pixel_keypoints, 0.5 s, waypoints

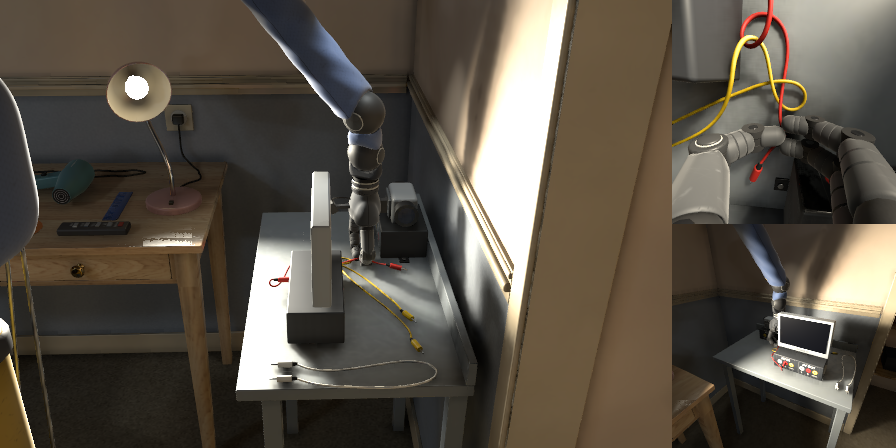R 64 82 1529, 0 89 46, -11 -46 88, 0, tips 0 -10 159, 15 6 160, -15 5 160. Base. Camera 787, 0 -89 -46

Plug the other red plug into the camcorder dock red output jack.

R527468492527542493526535493t500510494i500492496m500492496 B500500500
